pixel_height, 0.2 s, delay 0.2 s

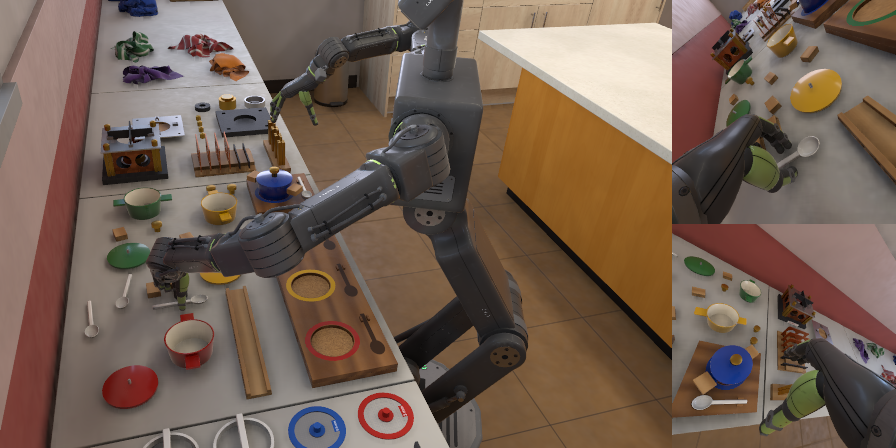R -87 709 1564, 1 100 0, -99 1 14, 96, tips 15 -12 123, 21 106 124, 4 106 125, -13 107 122, -28 104 102. L -313 919 1029, 1 100 -2, 29 -2 -96, 27, tips 15 -26 125, 23 -68 126, 7 -68 126, -10 -40 66, -21 -40 59. Base. Camera 936, 2 56 83, 100 -4 0

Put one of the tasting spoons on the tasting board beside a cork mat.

R294119227t500500500 L180300011500500500499t500500500i500499500m500500500r499500500l500500500 B500500500
